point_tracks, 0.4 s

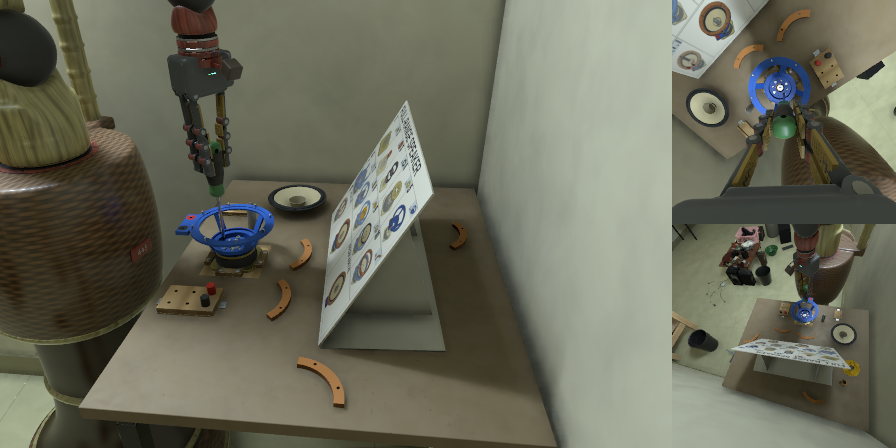R -214 -114 869, 0 87 50, -63 39 -67, 31. Camera 539, -1 -87 -49
0: (203.2, 89.1, 0.809)
1: (223.8, 153.5, 0.886)
2: (200.7, 162.2, 0.852)

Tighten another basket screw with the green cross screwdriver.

0: (203.0, 90.7, 0.809)
1: (223.8, 159.8, 0.867)
2: (200.8, 158.7, 0.872)
